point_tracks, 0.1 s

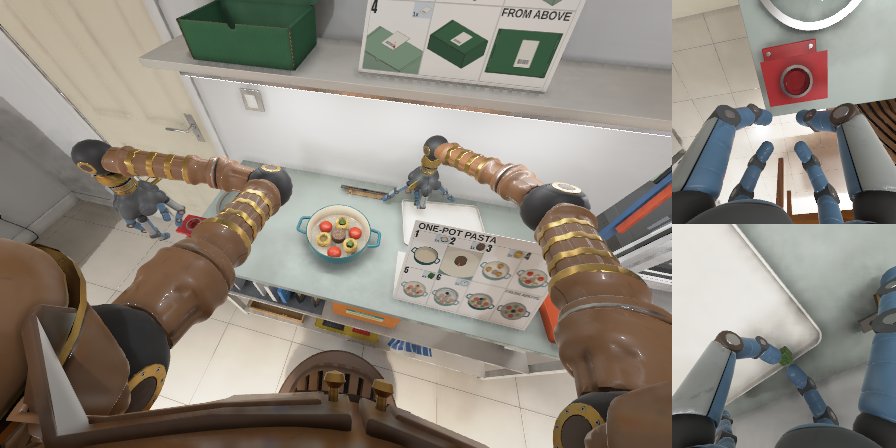R 361 -101 1050, 5 58 81, 6 -81 58, 18, tips 0 -18 163, 145 0 158, 0 19 163, -146 0 158. L -573 6 793, 0 58 81, 93 -29 21, 54, tips 0 37 179, 36 0 179, 0 -36 179, -36 0 179. Base. Camera 818, 0 -58 -81
0: (423.0, 180.7, 0.953)
1: (416.8, 203.6, 1.039)
2: (415.6, 197.2, 1.061)
3: (0.000, -0.018, 0.163)
4: (0.145, 0.000, 0.158)
5: (0.000, 0.019, 0.163)
6: (-0.146, 0.000, 0.158)
10: (140.7, 201.2, 0.696)
11: (176.4, 221.5, 0.801)
12: (152.6, 228.0, 0.786)
13: (0.000, 0.037, 0.179)
14: (0.036, 0.000, 0.179)
15: (0.000, -0.036, 0.179)
16: (-0.036, 0.000, 0.179)
base: (0.000, 0.000, 0.000)

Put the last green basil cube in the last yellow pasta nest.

0: (423.0, 180.7, 0.952)
1: (416.7, 202.8, 1.041)
2: (415.8, 197.9, 1.058)
3: (0.000, -0.013, 0.163)
4: (0.146, 0.000, 0.158)
5: (0.000, 0.014, 0.163)
10: (140.8, 201.1, 0.696)
11: (176.5, 221.5, 0.801)
12: (152.5, 228.0, 0.786)
13: (0.000, 0.037, 0.178)
14: (0.037, 0.000, 0.178)
15: (0.000, -0.037, 0.178)
16: (-0.037, 0.000, 0.178)
